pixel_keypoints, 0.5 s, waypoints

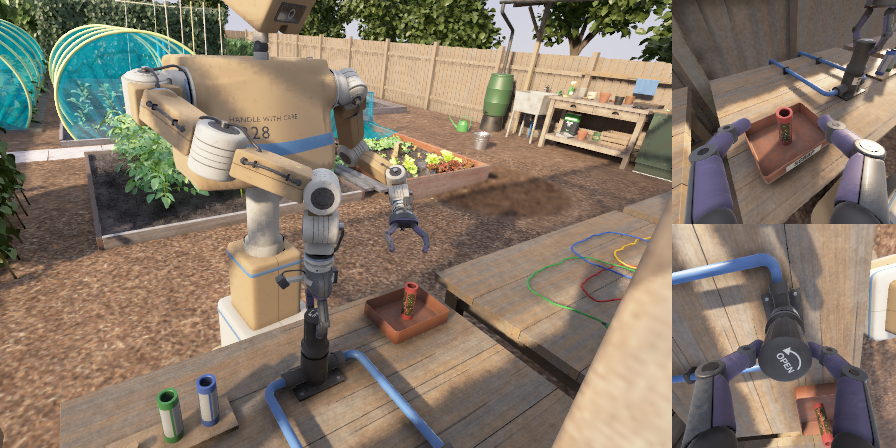R -44 215 837, -6 90 44, -33 -43 84, 44, tips 0 -29 145, 0 31 146. L 213 71 1136, 1 72 -69, -100 -4 -5, 80, tips 0 48 146, 0 -48 147. Base. Camera 730, 6 -90 -44

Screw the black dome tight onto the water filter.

R481576503470653516487638490t500543478i500440459 L566491500552533500588535500t500500500i500500500 B500500500
